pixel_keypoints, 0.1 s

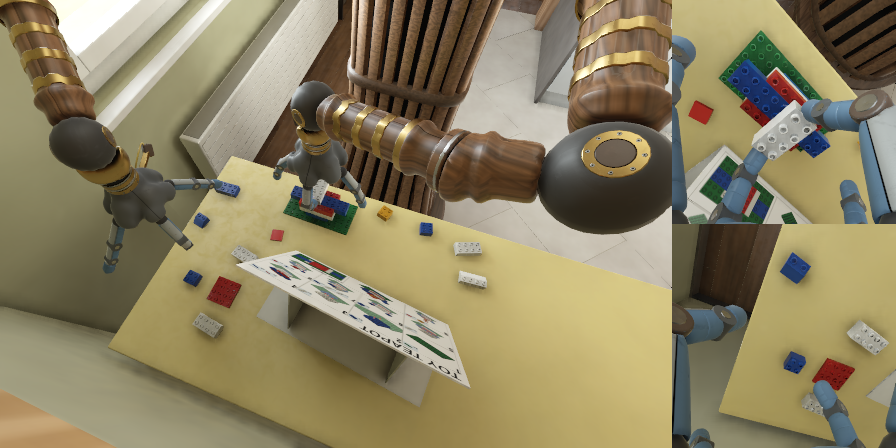R -390 6 747, 1 46 89, 74 60 -32, 106, tips 0 -63 179, 146 0 157, 0 63 179, -146 0 158. L -43 -89 810, -2 41 91, 34 -86 39, 56, tips 0 37 178, 115 0 177, 0 -39 178, -116 0 177. Base. Camera 1493, 0 -46 -89

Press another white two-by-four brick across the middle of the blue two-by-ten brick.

R306462500319479500350527500i500500501m500500500r500500500 L479406520486436512477464517t500469483i500500500m500543474r500500500 B500500500
